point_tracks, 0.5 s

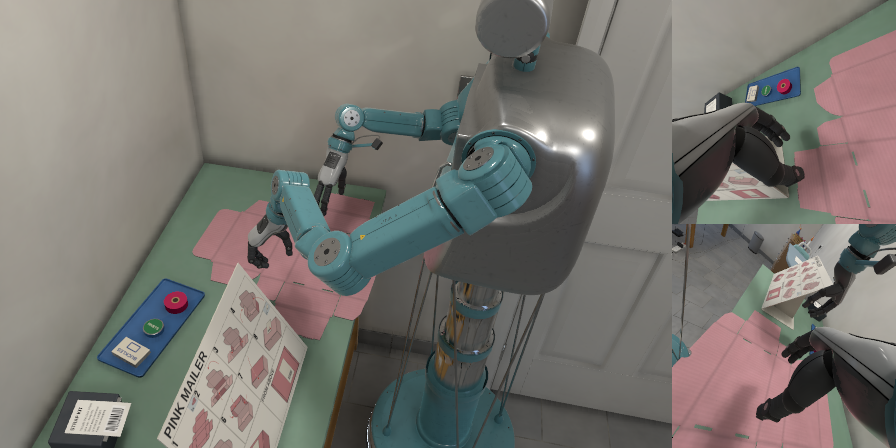R -11 -62 1661, -2 73 69, -52 58 -62, 80, tips 15 -1 125, 21 94 126, 4 94 125. L -141 75 1494, 29 65 70, 93 -36 -5, 45, tips 15 -17 125, 21 -77 126, 4 -77 125. Base. Camera 2085, 1 -73 -68
0: (331.3, 163.2, 1.578)
1: (340.7, 189.0, 1.692)
2: (320.5, 210.2, 1.630)
3: (0.015, -0.001, 0.125)
4: (0.021, 0.094, 0.126)
5: (0.004, 0.094, 0.125)
10: (256.0, 221.7, 1.410)
11: (288.0, 249.8, 1.493)
12: (262.5, 259.8, 1.496)
13: (0.015, -0.017, 0.125)
14: (0.021, -0.077, 0.126)
15: (0.004, -0.077, 0.125)
base: (0.000, 0.000, 0.000)

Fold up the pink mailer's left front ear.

0: (331.2, 178.1, 1.611)
1: (340.4, 202.5, 1.725)
2: (320.5, 223.8, 1.662)
4: (0.021, 0.095, 0.126)
5: (0.004, 0.095, 0.125)
10: (257.7, 237.3, 1.443)
11: (288.9, 264.1, 1.526)
12: (263.9, 273.7, 1.529)
13: (0.015, -0.016, 0.125)
